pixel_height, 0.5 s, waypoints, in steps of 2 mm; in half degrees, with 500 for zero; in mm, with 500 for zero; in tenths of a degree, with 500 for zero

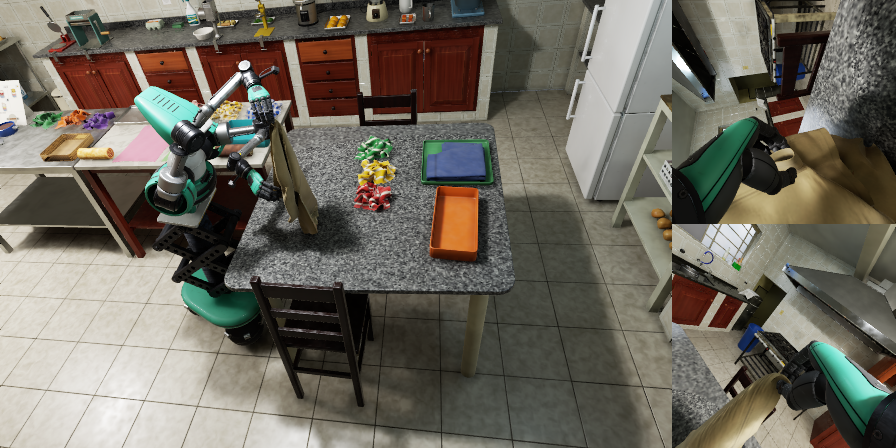R -338 773 1427, 18 88 -43, 33 -47 -82, 0, tips 15 46 121, 16 63 126, 3 59 125, -12 54 122, -28 56 109. L -388 1095 1397, 82 56 7, -9 1 100, 24, tips 15 -28 124, 21 -66 126, 4 -67 125, -12 -65 122, -28 -68 109. Base. Camera 2109, -9 68 73, 99 13 0

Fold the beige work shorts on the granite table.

R271119668500500500500t504526485i504476490m502491497r500501500l500501500 L276193507500500500476t504463485i499520493m500512497r500505500l500506500 B500500500
